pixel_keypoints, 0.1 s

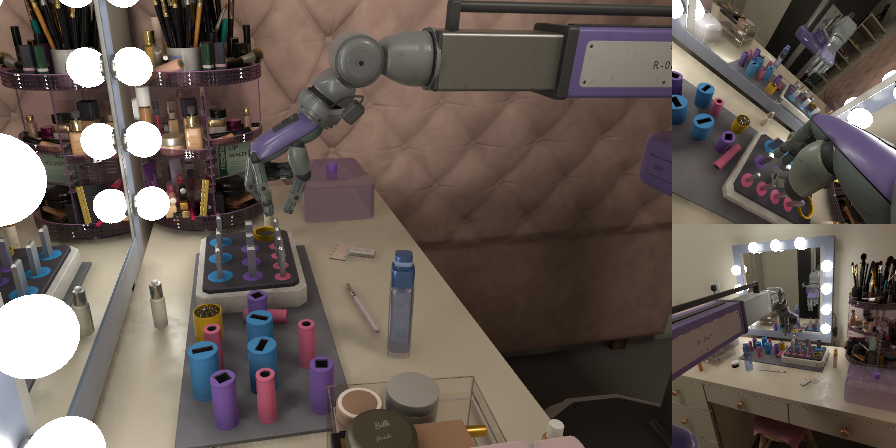R -83 -28 777, 0 91 41, -99 5 -11, 12, tips 15 34 122, 24 62 123, 7 61 123, -9 32 78, -18 32 70. Camera 447, 0 -92 -40

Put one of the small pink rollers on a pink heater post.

R433365472455486481419488480t500489500i500511500m500511500r500500499l500500501
